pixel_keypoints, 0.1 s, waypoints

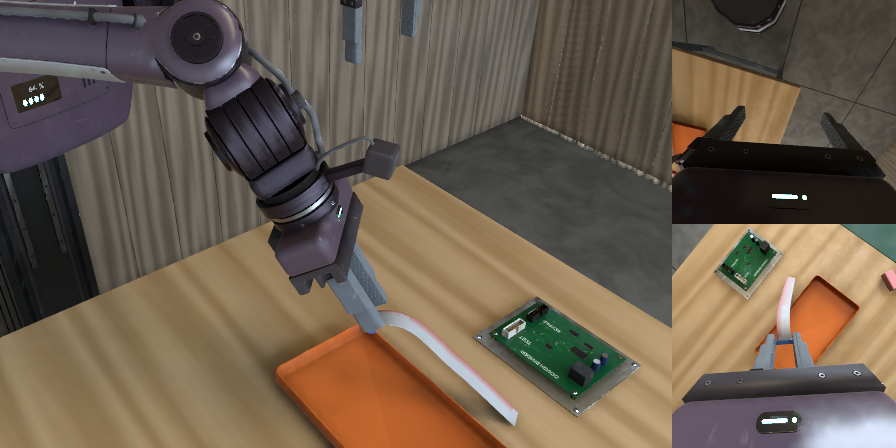R 33 78 685, 48 76 45, -16 58 -80, 24. L 61 -243 948, 0 81 58, 65 -45 62, 110. Camera 570, 0 -81 -58

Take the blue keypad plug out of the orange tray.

R468453508528578505530599532 L549111500574204500515246500
